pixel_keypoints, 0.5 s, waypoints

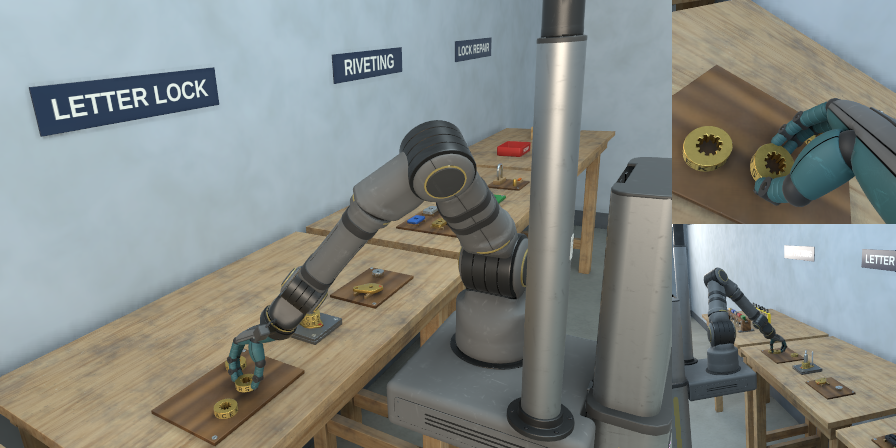R -161 276 977, -12 99 11, -74 -16 65, 33, tips 13 15 104, 20 61 106, 6 62 105. Base. Camera 595, -7 -95 -32

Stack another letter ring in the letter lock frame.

R431583514424681526417668523t501514497i499492498m500494498 B500500500
